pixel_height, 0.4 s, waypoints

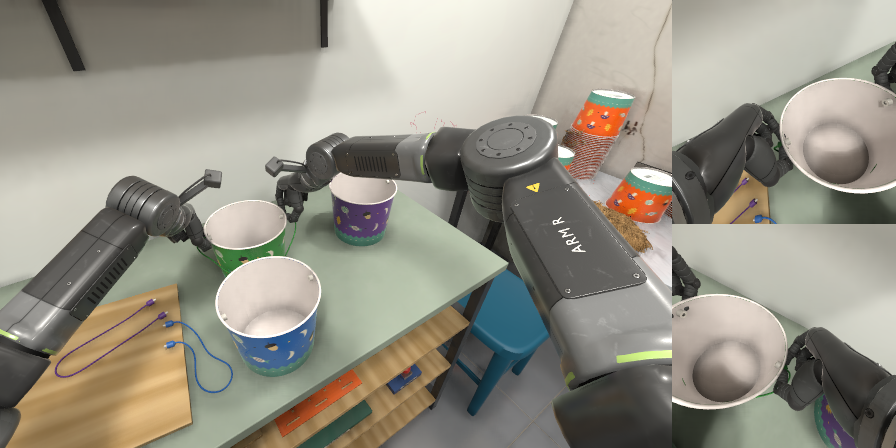R -110 443 599, -19 98 -11, -52 -1 85, 2, tips 18 34 106, 18 57 109, 7 45 62, -10 43 56, -22 42 51. L -264 444 510, 26 95 17, 53 0 -85, 2, tips 16 -35 106, 18 -58 108, 6 -45 63, -10 -43 56, -22 -42 51. Base. Camera 567, 1 61 79, 100 -1 0

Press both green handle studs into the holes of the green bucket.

R287217122500500500513t499490501i499511499m500499505r500499502l501499502 L203243122500502500511t500509500i499493499m500501505r500502504l500501501 B500500499
